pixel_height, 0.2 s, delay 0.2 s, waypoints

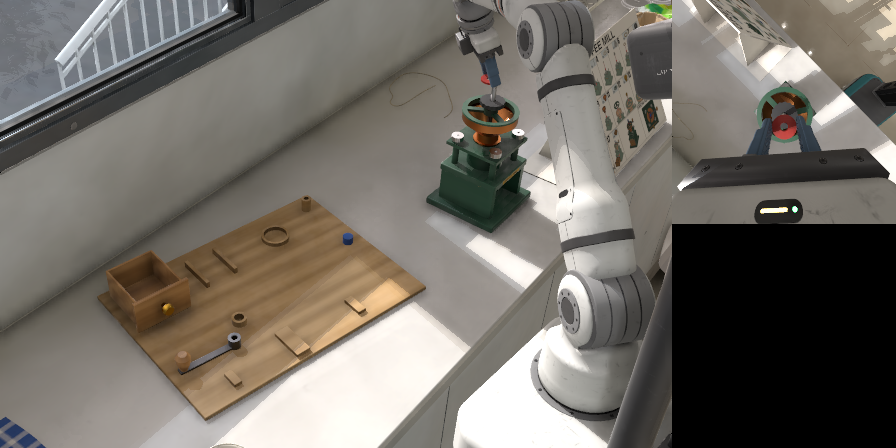R 327 909 1582, 34 94 7, 20 0 -98, 34. Base. Camera 1233, 1 64 77, 100 -2 0

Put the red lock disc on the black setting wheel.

R493074323499500499466 B500500500
